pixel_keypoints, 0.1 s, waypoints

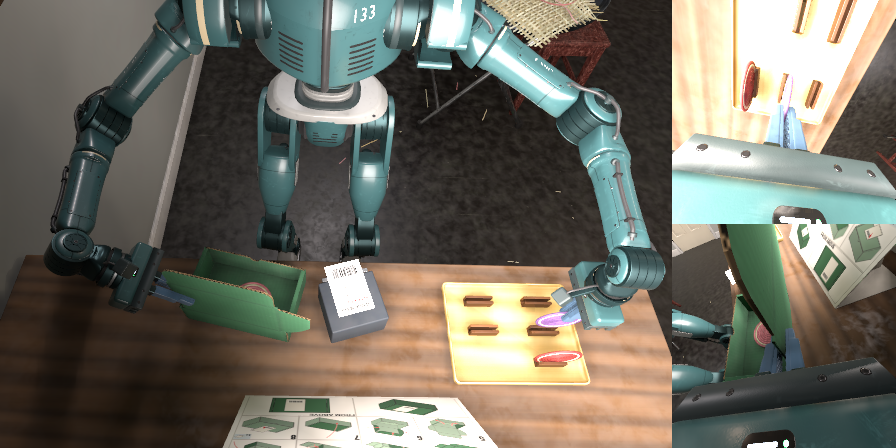R -273 133 828, 77 42 48, -15 85 -50, 7. L 450 174 866, -4 51 86, 1 -86 51, 4. Base. Camera 939, 5 -51 -86

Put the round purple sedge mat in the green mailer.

R288571500354598498350613502 L773578444736610450738624452 B500500500
